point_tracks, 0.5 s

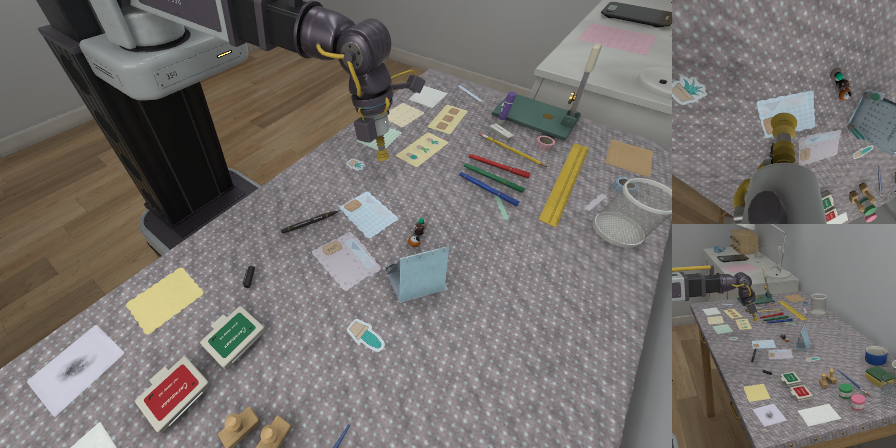R 90 -126 628, 24 75 62, 66 33 -67, 40. Camera 490, 0 -65 -76
0: (371.2, 94.1, 0.554)
1: (370.6, 153.7, 0.648)
2: (394.7, 160.0, 0.608)

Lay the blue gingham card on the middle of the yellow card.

0: (360.4, 138.7, 0.552)
1: (359.3, 190.6, 0.648)
2: (380.0, 202.6, 0.607)
